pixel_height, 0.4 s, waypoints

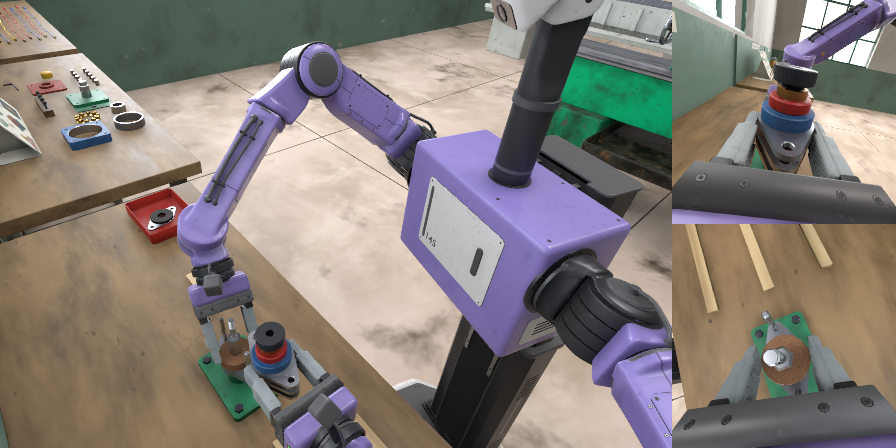R -145 626 445, 27 82 -50, -88 0 -47, 57. L -64 521 345, -64 0 77, 77 0 64, 58. Base. Camera 718, 3 62 79, 100 -4 0

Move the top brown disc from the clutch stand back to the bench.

R231324153500500500490 L273362200500500500490 B500500500
